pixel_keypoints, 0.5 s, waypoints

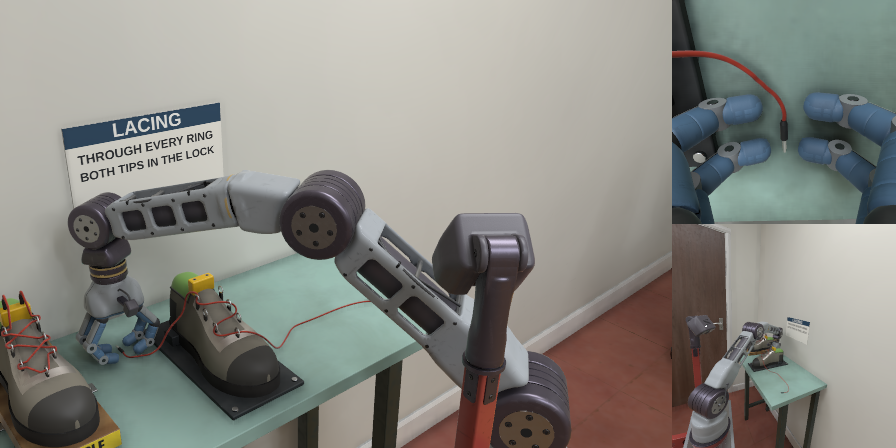R -375 228 1164, 2 93 36, -76 25 -60, 27, tips 18 -22 131, 18 21 131, -18 18 130, -18 -18 130. Base. Camera 697, 2 -91 -41

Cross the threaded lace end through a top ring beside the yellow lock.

R277592495298677494275690497t500503500i500498500m500500500r500500500 B500500500
